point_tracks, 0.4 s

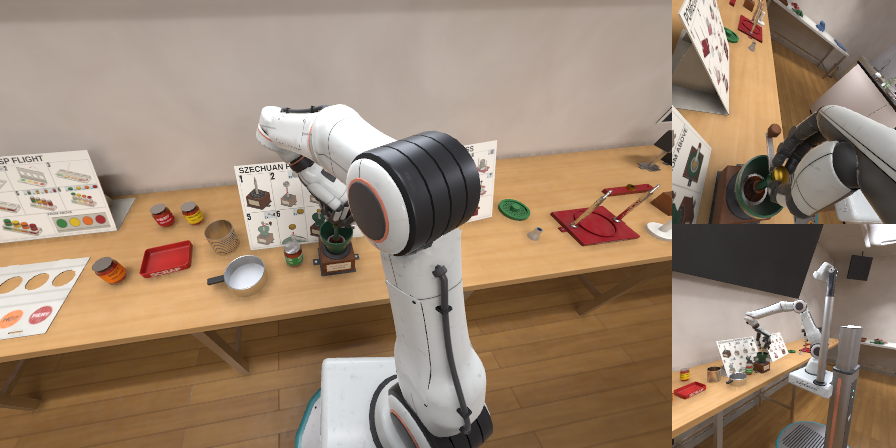R 1 -18 735, -1 68 74, 94 25 -21, 19, tips 22 45 176, 33 85 176, 8 86 176, -14 60 81, -31 59 73. Base. Head -1 48. Camera 1551, 0 -67 -75
0: (336.1, 184.4, 0.647)
1: (329.2, 215.3, 0.739)
2: (341.8, 218.5, 0.731)
3: (0.022, 0.045, 0.176)
4: (0.033, 0.085, 0.176)
5: (0.008, 0.086, 0.176)
6: (-0.014, 0.060, 0.081)
7: (-0.031, 0.059, 0.073)
base: (0.000, 0.000, 0.000)
head: (-0.017, 0.839)

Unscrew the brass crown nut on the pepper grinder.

0: (336.7, 184.9, 0.645)
1: (332.7, 218.6, 0.730)
2: (340.0, 215.7, 0.738)
3: (0.021, 0.062, 0.171)
4: (0.033, 0.082, 0.175)
5: (0.008, 0.082, 0.175)
6: (-0.015, 0.062, 0.079)
7: (-0.030, 0.059, 0.073)
base: (0.000, 0.000, -0.001)
